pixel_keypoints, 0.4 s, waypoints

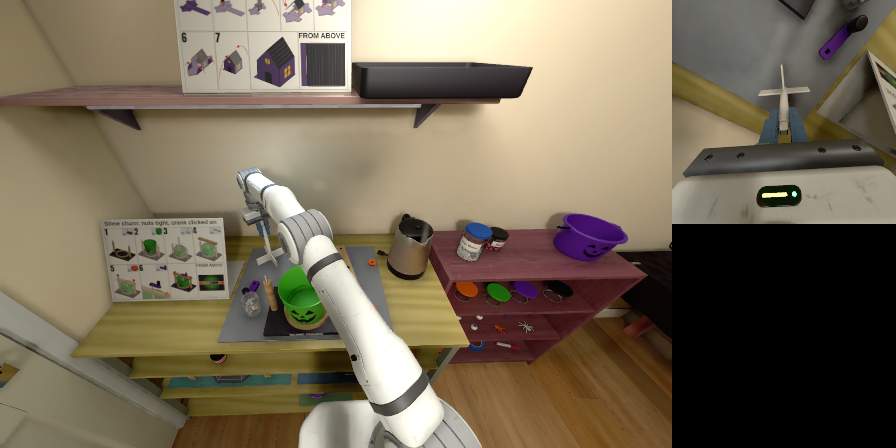R -275 34 863, 1 79 61, -79 38 -48, 14. Base. Camera 728, 0 -79 -61

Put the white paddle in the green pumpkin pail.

R419445401430488406424491413
